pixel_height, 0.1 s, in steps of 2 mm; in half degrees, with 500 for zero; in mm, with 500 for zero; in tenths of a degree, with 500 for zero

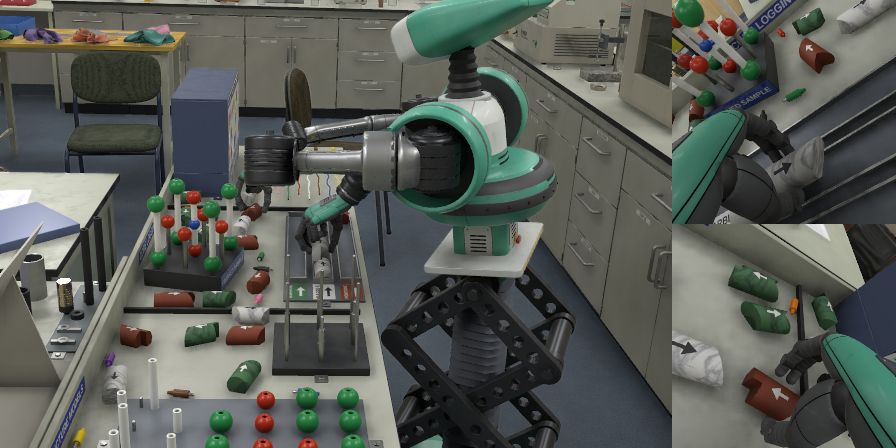R -190 731 2033, 0 100 -1, -95 0 31, 45, tips 15 17 125, 24 77 125, 6 77 126, -10 40 66, -21 39 59. L -14 713 1729, 0 100 4, 100 0 5, 32, tips 15 -23 124, 24 -70 126, 6 -70 125, -10 -43 56, -22 -42 51. Base. Camera 1562, 1 36 93, 100 -3 0

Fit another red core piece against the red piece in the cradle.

R253209410500500500489t501513498i499494499m500494498r500500499l500500500 L320251419500500500485t500489498i499505499m499506498r500500500l500500500 B500500500
